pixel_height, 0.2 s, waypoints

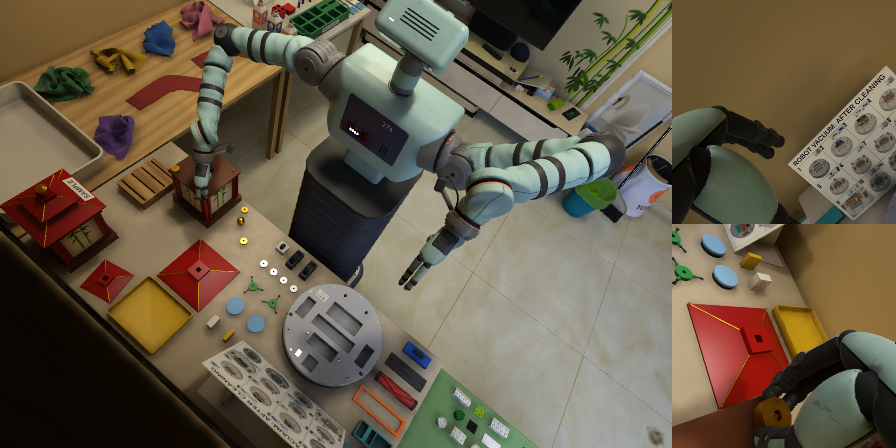R -181 1127 722, 1 100 1, -9 1 -100, 17, tips 11 23 104, 20 52 106, 5 54 105. L 320 680 322, 0 100 0, 60 0 80, 81, tips 13 10 103, 18 -89 104, 3 -90 105. Base. Camera 1320, 19 85 50, 98 -22 0

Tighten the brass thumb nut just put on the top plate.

R204191192500547501485t504515496i499493498m500494498 L415264640500500500500 B500500500
